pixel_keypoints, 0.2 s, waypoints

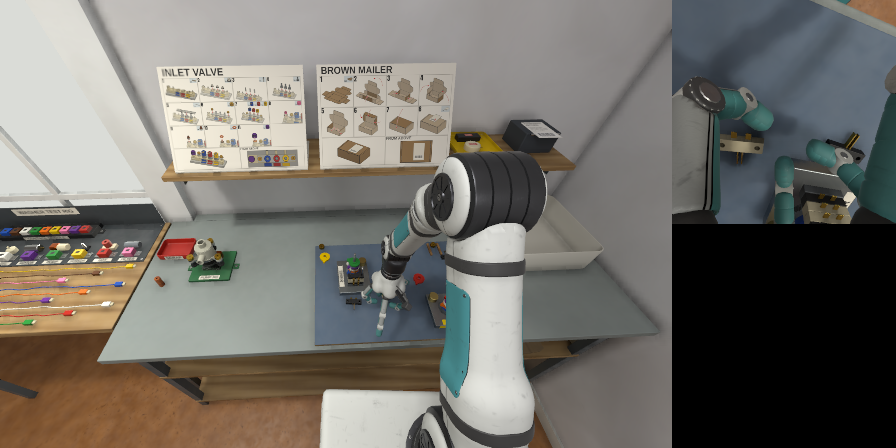R 155 257 876, -3 76 64, -84 -37 40, 40, tips 0 -28 132, 112 -36 129, 17 23 133, -16 23 132, -111 -36 131. Base. Camera 857, 0 -71 -71

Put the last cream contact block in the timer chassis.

R555573518555614518544597524i500500500m500500500r500500500l499500498 B500500500
